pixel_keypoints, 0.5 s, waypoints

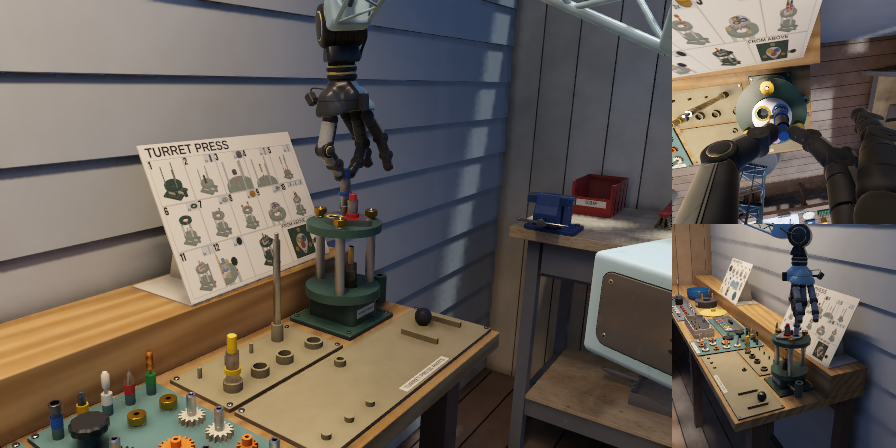R 20 -114 1196, 4 95 30, 73 -24 65, 9, tips 0 -18 175, 30 96 176, 0 14 177, -30 94 176. Camera 488, 2 -97 -24

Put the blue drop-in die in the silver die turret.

R506336502506425504513423500t500521490m500468483r500500500
